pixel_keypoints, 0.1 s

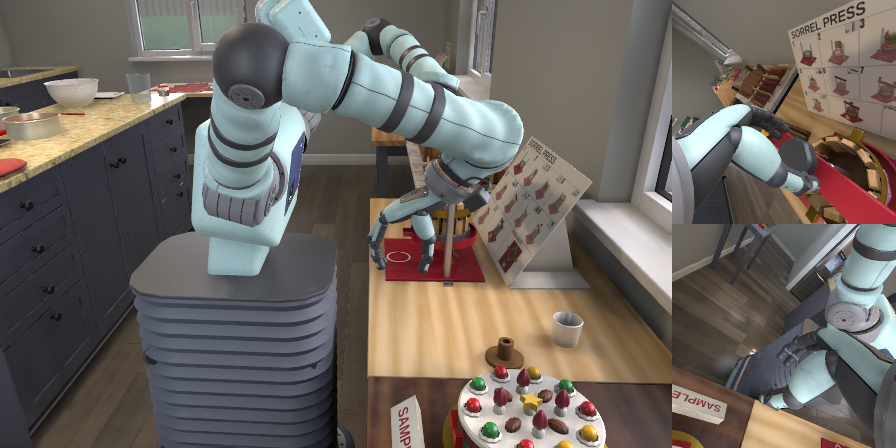R 91 53 727, 2 92 39, -95 -11 31, 44, tips 13 11 105, 20 67 106, 6 68 106. L 278 -166 1294, 3 92 38, -39 36 -85, 65, tips 18 3 104, 20 -74 105, 5 -74 105. Base. Camera 629, -2 -92 -39

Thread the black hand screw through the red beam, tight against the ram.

R568433499591561498541552500t500500500i500500500m500500500 L614324499608405502615393497t494498500i500503500m500503500
